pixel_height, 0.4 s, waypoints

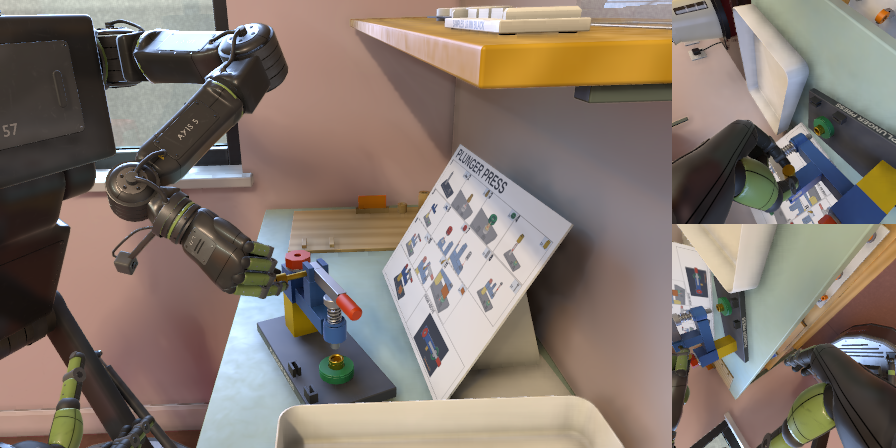R -270 402 496, 6 -17 98, 44 89 13, 96, tips 15 -12 123, 21 106 124, 4 106 125, -13 107 122, -28 104 102. L -93 342 664, 74 47 47, -40 -26 88, 3, tips 17 -35 123, 16 -61 125, 7 -45 62, -10 -43 56, -22 -41 51. Base. Camera 504, -1 37 93, 100 3 0

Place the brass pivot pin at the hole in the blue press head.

R110395101 L278276161501500499497t501478492i504522491m500500500r500500500l500500500 B500500500
